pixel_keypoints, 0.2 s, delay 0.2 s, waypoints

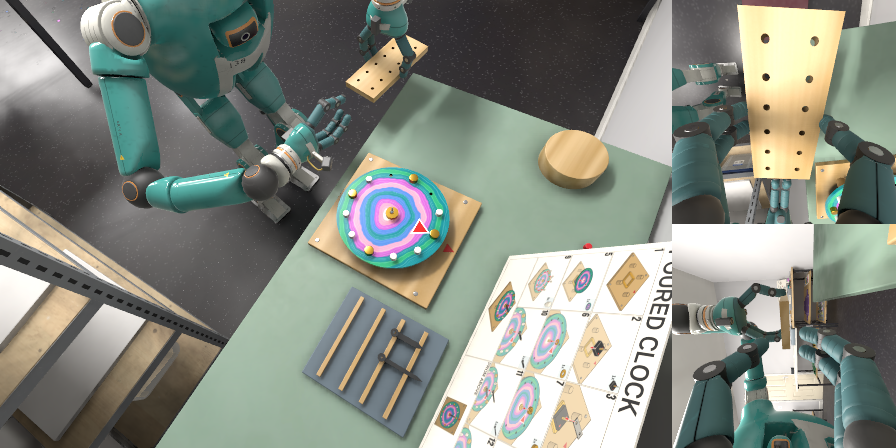R 9 -243 840, 68 -69 25, 10 42 90, 33, tips 0 -26 146, 12 25 147, -12 25 147. L 112 -358 873, 11 42 90, 73 58 -35, 73, tips 0 47 145, 12 -44 147, -12 -44 147. Base. Camera 1594, -10 -42 -90

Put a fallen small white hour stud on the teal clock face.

R477366514515298510517327516t500500500i500500501m500500500 L550186499564270502536247496t500466493i500529495m500529495 B500500500
